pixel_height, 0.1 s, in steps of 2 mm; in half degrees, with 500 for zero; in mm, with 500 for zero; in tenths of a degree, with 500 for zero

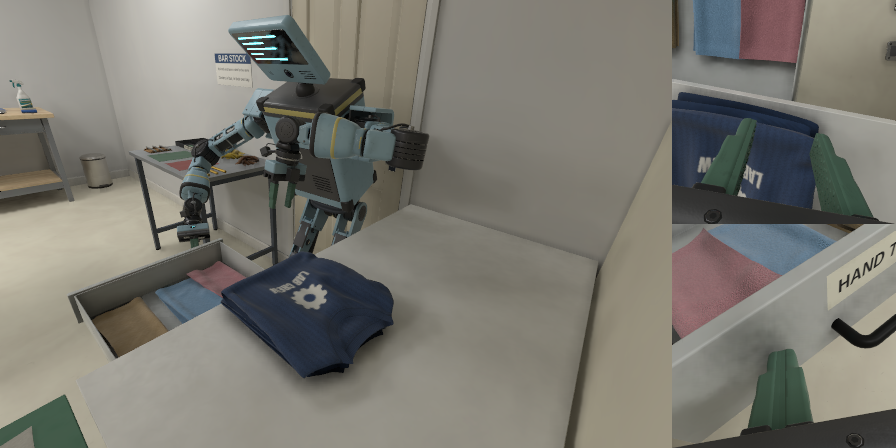R -494 625 1008, 30 53 -79, -94 0 -35, 0. L -147 345 853, -16 98 -12, 70 20 68, 45. Base. Camera 1353, 2 43 90, 100 -4 0

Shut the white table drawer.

R196255364500500500501 L279203504 B500500500
